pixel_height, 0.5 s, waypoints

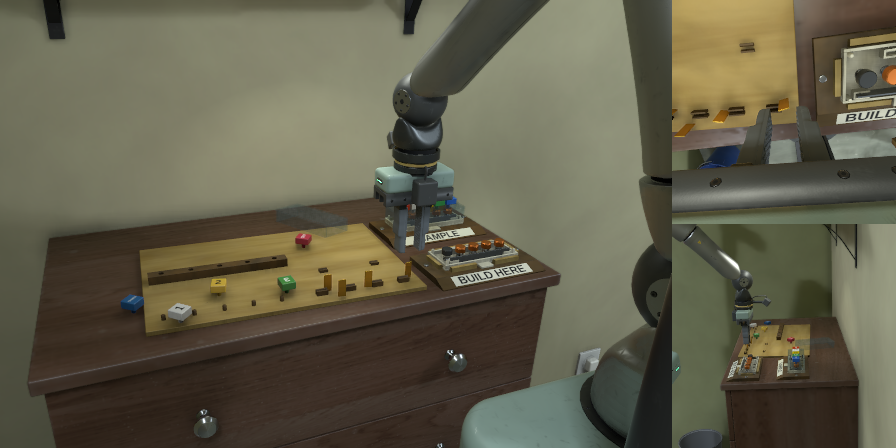R 121 364 810, 0 100 0, 94 0 34, 22. Base. Camera 433, 1 38 92, 100 -2 0

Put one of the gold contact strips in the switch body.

R407257042500474500500 B500500500
